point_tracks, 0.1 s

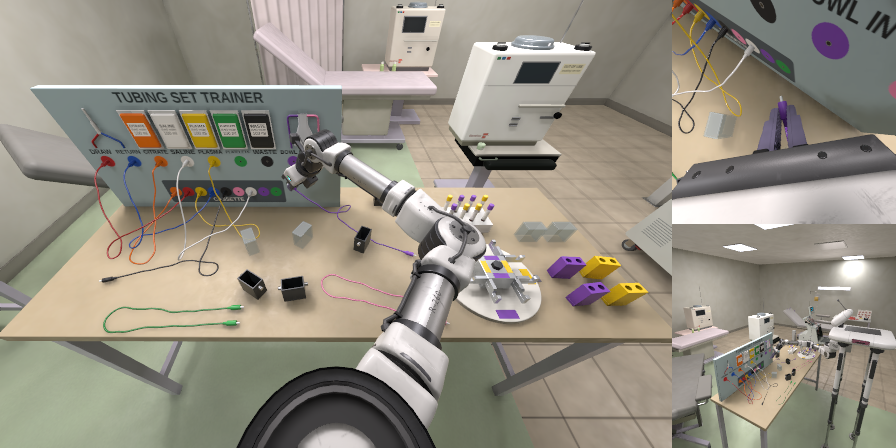R -136 -122 775, -45 28 85, 66 -53 53, 10. Base. Head 0 45. Camera 627, 0 -71 -71
0: (305.2, 166.4, 0.673)
1: (288.6, 186.8, 0.767)
2: (295.7, 182.5, 0.783)
base: (0.000, 0.000, 0.000)
head: (0.001, 0.786)

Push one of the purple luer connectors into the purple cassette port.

0: (285.0, 178.9, 0.697)
1: (275.4, 194.4, 0.800)
2: (280.8, 192.0, 0.809)
head: (0.003, 0.786)
